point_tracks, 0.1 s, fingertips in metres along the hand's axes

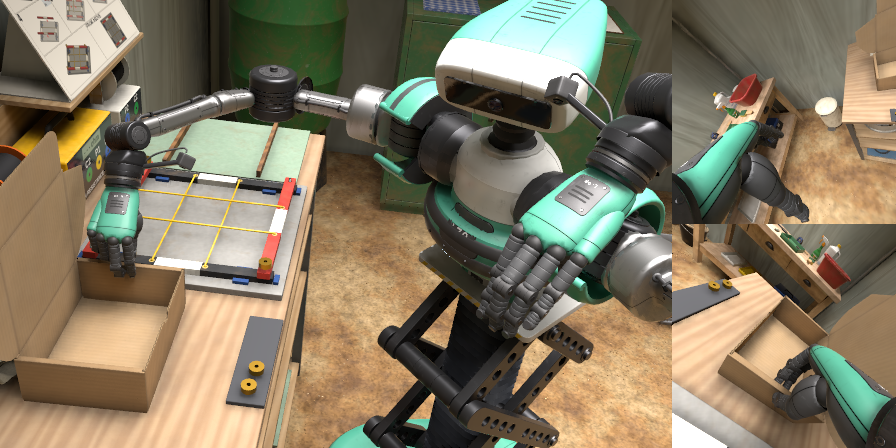R -355 74 1213, -10 83 55, -1 55 -83, 6, tips 15 33 125, 24 55 126, 6 55 125, -10 41 58, -22 41 53. L 195 69 716, -9 83 55, 80 -27 54, 96, tips 15 12 123, 21 -106 124, 4 -106 125, -13 -107 122, -28 -104 102. Base. Camera 1701, 9 -83 -55
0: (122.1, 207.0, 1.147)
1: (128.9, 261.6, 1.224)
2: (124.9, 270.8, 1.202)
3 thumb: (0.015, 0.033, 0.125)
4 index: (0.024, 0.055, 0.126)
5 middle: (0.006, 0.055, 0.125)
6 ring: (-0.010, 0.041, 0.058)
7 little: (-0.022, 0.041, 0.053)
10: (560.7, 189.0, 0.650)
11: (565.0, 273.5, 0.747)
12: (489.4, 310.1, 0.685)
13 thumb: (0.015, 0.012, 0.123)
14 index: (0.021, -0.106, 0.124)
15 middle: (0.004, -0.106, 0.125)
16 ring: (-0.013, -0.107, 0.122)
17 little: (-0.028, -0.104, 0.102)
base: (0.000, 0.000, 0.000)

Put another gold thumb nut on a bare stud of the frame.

0: (118.5, 211.0, 1.141)
1: (124.9, 266.7, 1.215)
2: (122.1, 273.9, 1.198)
3 thumb: (0.016, 0.040, 0.122)
4 index: (0.023, 0.052, 0.125)
5 middle: (0.006, 0.053, 0.124)
7 little: (-0.021, 0.041, 0.053)
10: (560.3, 189.2, 0.650)
11: (564.6, 273.6, 0.747)
12: (489.0, 310.3, 0.685)
